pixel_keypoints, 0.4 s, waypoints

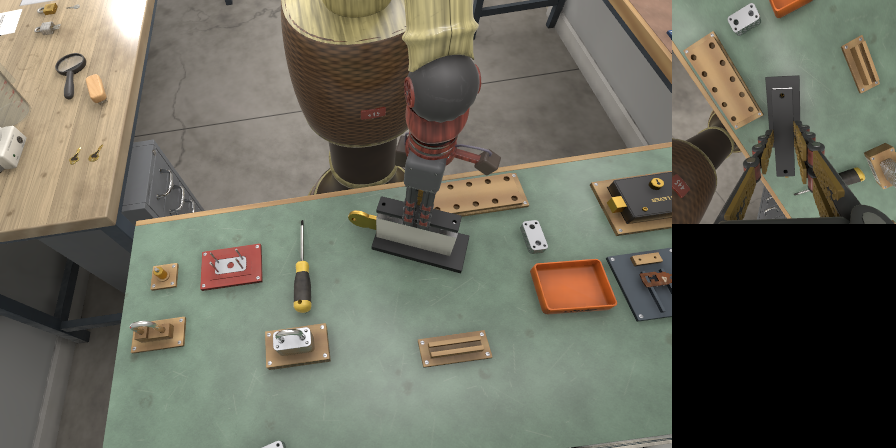R 147 -26 716, 9 48 87, -33 84 -43, 31. Base. Camera 753, -9 -49 -87

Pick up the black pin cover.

R588423517584468512579497517 B500500500
